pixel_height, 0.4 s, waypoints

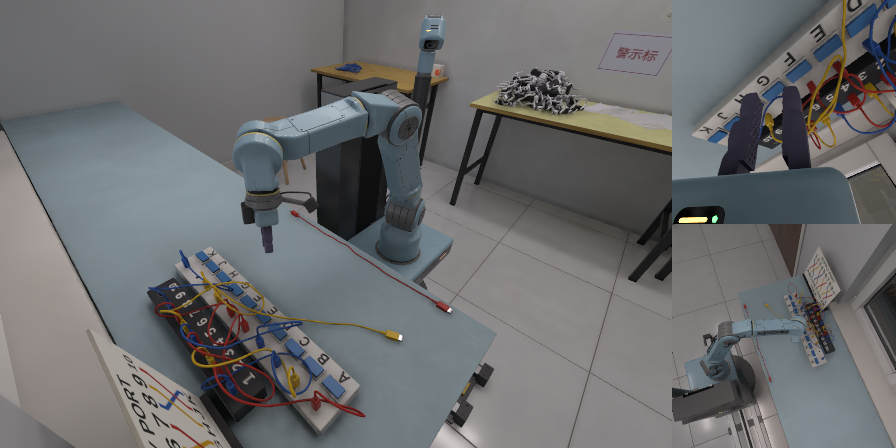R -132 415 471, 1 97 -24, 35 -23 -91, 19. Base. Camera 555, 1 60 80, 100 -2 0

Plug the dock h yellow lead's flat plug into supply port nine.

R303266121510523457500 B500500500
